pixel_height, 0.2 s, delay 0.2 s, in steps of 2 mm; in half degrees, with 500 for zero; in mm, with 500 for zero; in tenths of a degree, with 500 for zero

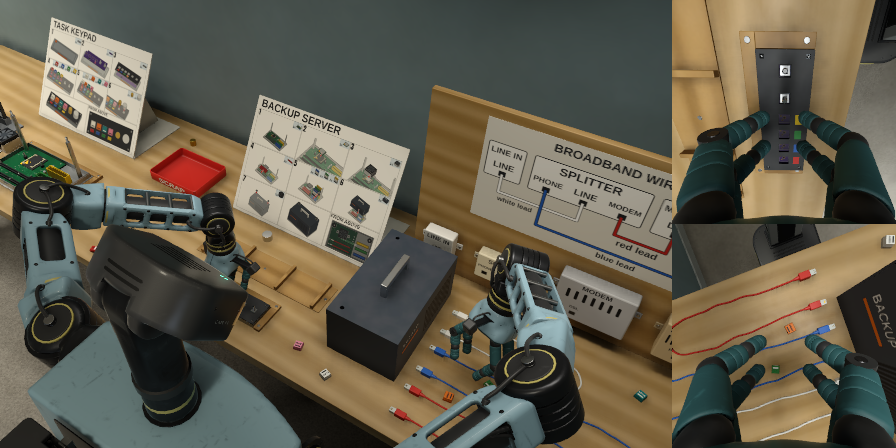R 251 963 652, -26 94 -20, -60 0 80, 39, tips 19 -26 131, 19 30 132, -19 30 132, -19 -30 132. L -236 1026 882, 0 100 1, -55 0 -84, 29, tips 19 23 131, 19 -23 131, -19 -23 131, -19 22 131. Base. Camera 1872, 0 69 73, 100 0 0

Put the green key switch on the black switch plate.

R485375426496508504487t500504499i500493499m500493499r500507499 L229288423500500500499t499500500i500500500m500500500r500500500 B500500500
